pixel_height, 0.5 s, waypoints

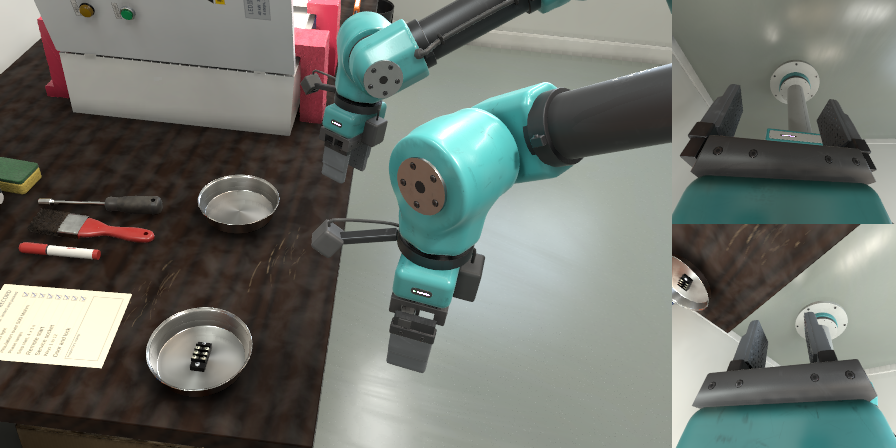R 46 561 800, -11 99 -10, 58 14 80, 47. L 113 487 428, 0 100 0, 30 0 95, 94. Camera 772, 4 65 76, 100 -6 0

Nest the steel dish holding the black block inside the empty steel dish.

R271269130486540512487
